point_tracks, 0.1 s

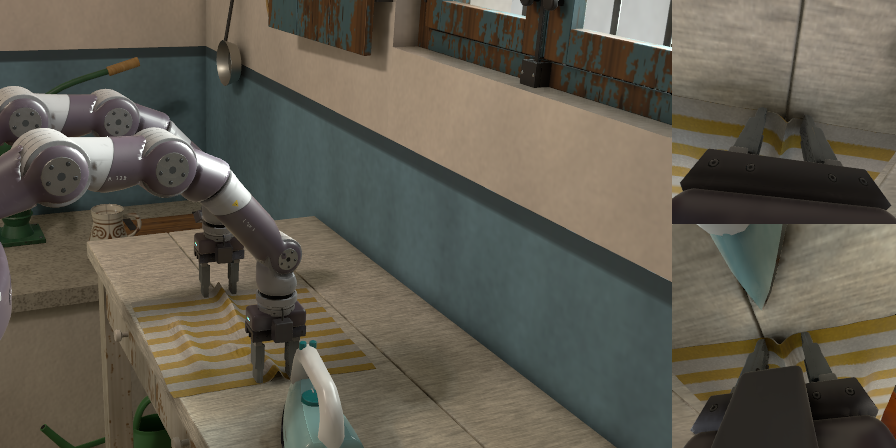R -108 257 1588, -5 94 33, -93 8 -36, 48. L -246 135 1909, -6 92 39, 93 -9 37, 49. Camera 795, 5 -94 -34
0: (275.0, 307.8, 1.548)
1: (291.6, 367.7, 1.600)
2: (254.3, 373.1, 1.575)
10: (218.3, 234.9, 1.863)
11: (233.6, 285.3, 1.922)
12: (201.7, 289.2, 1.897)

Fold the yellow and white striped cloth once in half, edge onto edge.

0: (274.4, 308.6, 1.549)
1: (288.2, 368.7, 1.600)
2: (256.4, 373.4, 1.579)
10: (217.8, 235.4, 1.866)
11: (230.7, 286.0, 1.923)
12: (203.5, 289.3, 1.901)
